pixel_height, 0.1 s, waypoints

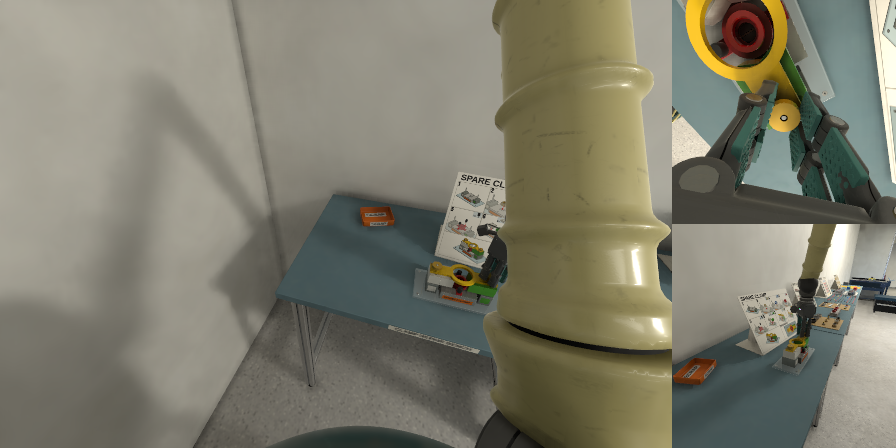R 444 588 496, 1 100 0, 88 -1 47, 24. Base. Camera 697, 0 63 78, 100 0 0

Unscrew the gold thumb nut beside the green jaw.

R492273111501440501495 B500500500
